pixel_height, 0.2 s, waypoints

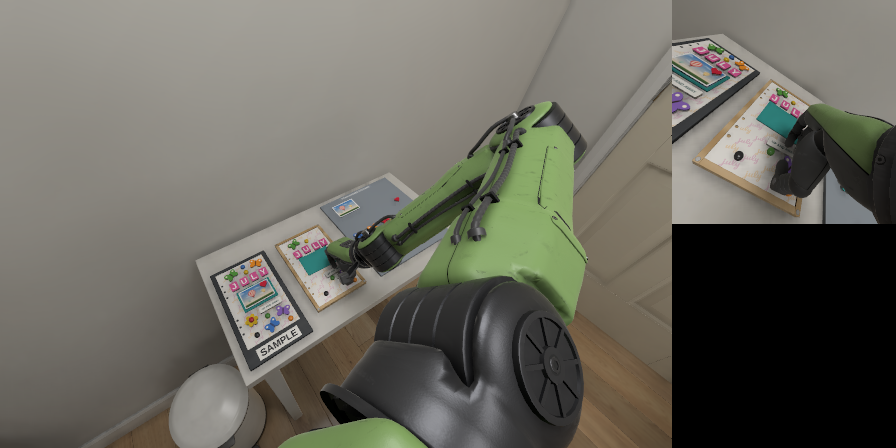R 8 628 392, -3 100 -5, -55 2 83, 12, tips 18 28 106, 17 66 108, 7 43 74, -10 40 66. Base. Head -51 48. Camera 641, 0 75 67, 100 0 0

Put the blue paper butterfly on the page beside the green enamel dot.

R338272015500500500501t500500500i500501500m500501500r500500499 B500500500 E501500
